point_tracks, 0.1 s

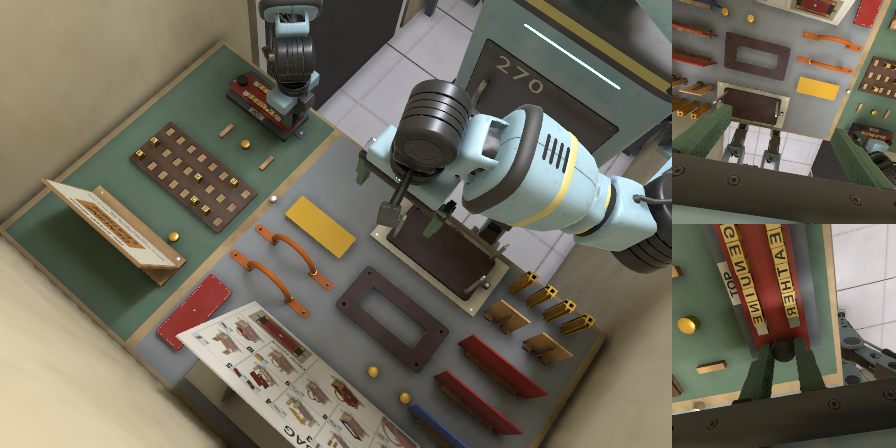R -95 -235 1234, -8 37 93, 64 -69 33, 24. L 86 -31 792, -9 36 93, -77 -62 17, 110. Base. Camera 1115, 9 -36 -93
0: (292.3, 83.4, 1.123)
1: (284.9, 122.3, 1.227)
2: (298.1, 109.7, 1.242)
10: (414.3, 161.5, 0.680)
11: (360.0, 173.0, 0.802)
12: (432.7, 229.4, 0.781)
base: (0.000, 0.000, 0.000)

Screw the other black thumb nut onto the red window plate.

0: (292.4, 83.4, 1.123)
1: (288.5, 118.9, 1.231)
2: (294.6, 113.1, 1.238)
10: (414.4, 161.3, 0.680)
11: (360.0, 172.9, 0.802)
12: (432.7, 229.3, 0.781)
